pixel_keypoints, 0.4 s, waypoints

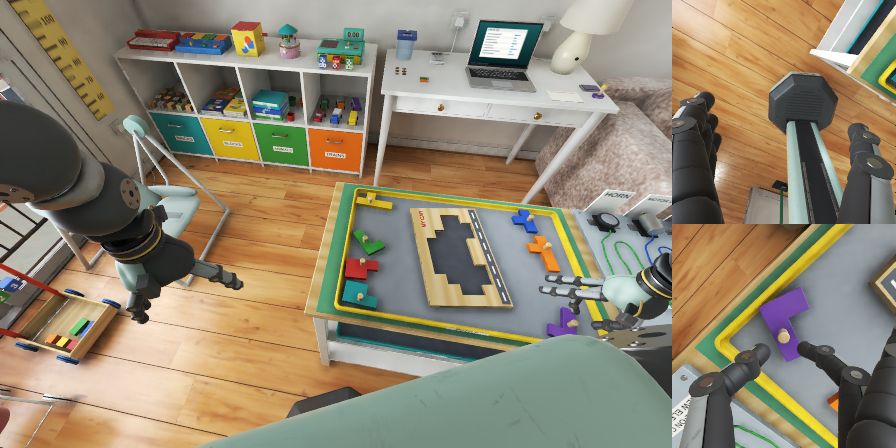R 574 211 618, -12 64 76, -69 -60 40, 26, tips 0 -23 145, 23 101 130, 0 21 146, -23 101 130. L -248 118 461, 0 62 79, 97 -19 15, 126, tips 0 76 145, 23 -74 147, 0 -74 147, -23 -74 147. Base. Camera 692, 0 -62 -79

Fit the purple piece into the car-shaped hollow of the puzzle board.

R792606524752650523735630518t500503500i500502499m500497500r500502499 L317546500398587500308617500 B500500500
